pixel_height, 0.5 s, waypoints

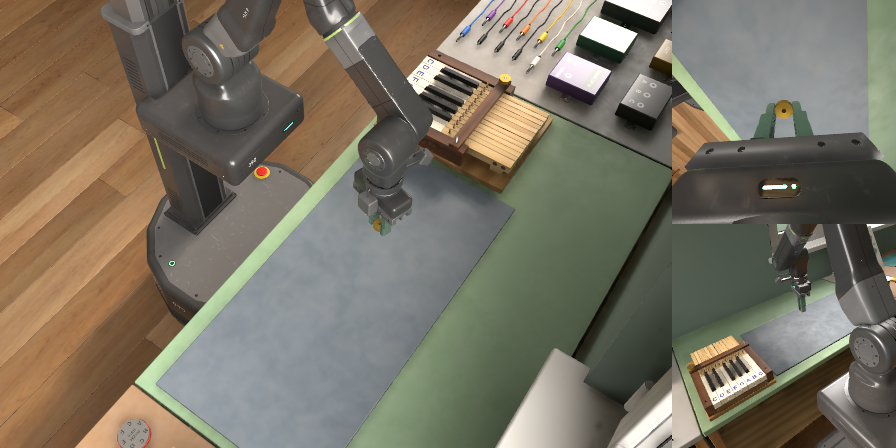R 75 1138 770, -1 100 -1, 61 0 -79, 23. Base. Camera 1258, -1 83 56, 100 1 0

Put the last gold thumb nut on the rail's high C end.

R411184120501424499477 B500500500
